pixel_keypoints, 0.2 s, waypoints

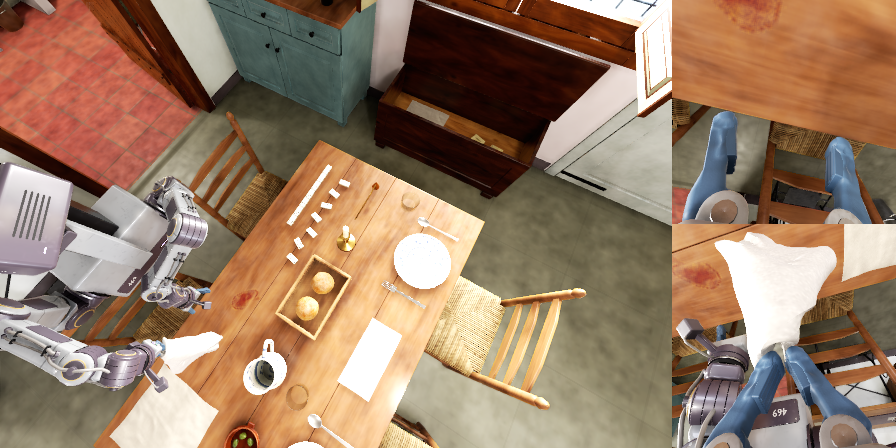R -502 355 787, -16 21 96, -53 81 -26, 1. L -510 285 1042, 5 34 94, -52 81 -27, 72. Base. Camera 1927, -5 -34 -94

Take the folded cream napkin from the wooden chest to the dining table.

R299702501324683499320689502 L345608501 B497410500
